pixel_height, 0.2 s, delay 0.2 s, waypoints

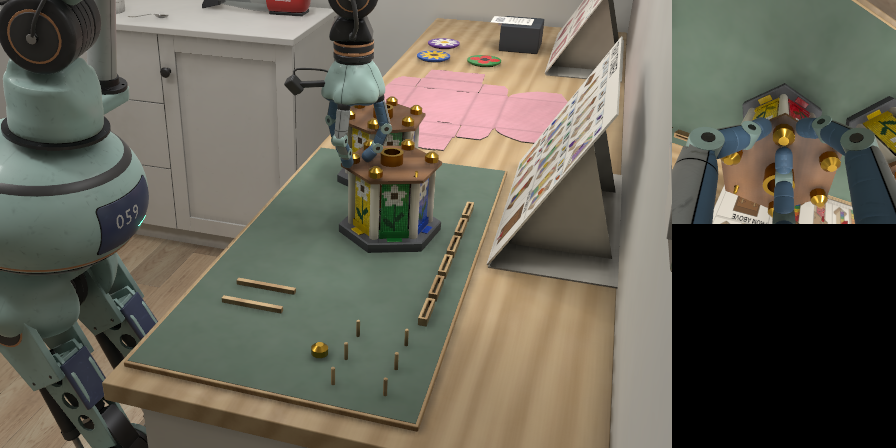R 27 487 1164, 0 100 0, 38 0 93, 28, tips 0 -22 146, 19 11 146, -19 11 147. Base. Camera 634, 0 46 89, 100 0 0

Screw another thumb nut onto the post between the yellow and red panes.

R352152147500390500499t500500500i501500499m500500500 B500500500
